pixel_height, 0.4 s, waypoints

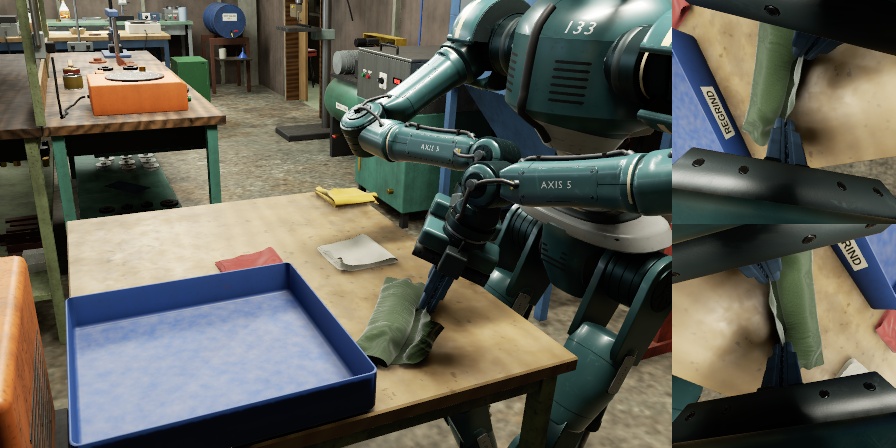R 173 442 897, -35 94 0, -92 -34 22, 2. L 147 443 804, -30 94 16, 91 34 -24, 2. Base. Camera 518, 1 37 93, 100 -2 0

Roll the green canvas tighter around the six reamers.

R441274073501500505501 L433302073502500505501 B500499501
